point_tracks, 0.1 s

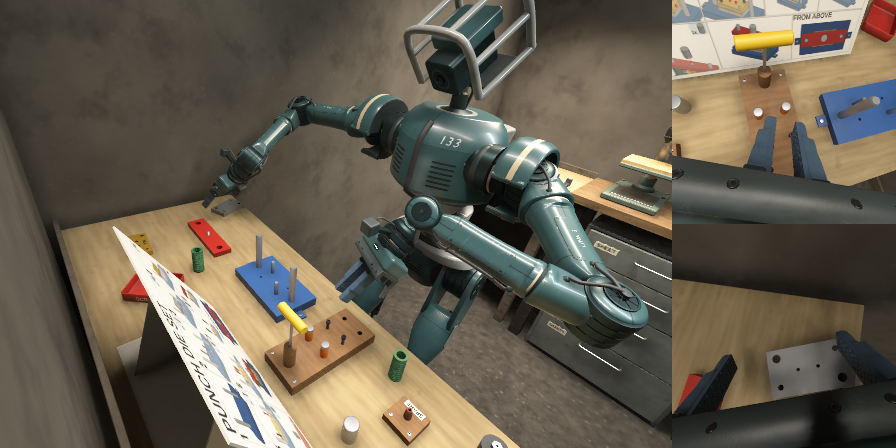R -386 -88 1147, -64 49 60, 44 -41 80, 110. L 17 128 665, -68 70 21, -27 -51 82, 19. Base. Camera 594, 11 -86 -50
0: (235.2, 175.7, 1.076)
1: (203.7, 203.5, 1.095)
2: (231.5, 189.8, 1.199)
10: (388.4, 246.7, 0.640)
11: (341.0, 283.3, 0.681)
12: (346.9, 296.7, 0.649)
base: (0.000, 0.000, 0.000)

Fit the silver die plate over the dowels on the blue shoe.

0: (242.2, 173.4, 1.079)
1: (210.7, 201.1, 1.099)
2: (238.1, 187.7, 1.203)
10: (388.7, 246.6, 0.640)
11: (341.2, 283.2, 0.681)
12: (347.1, 296.6, 0.649)
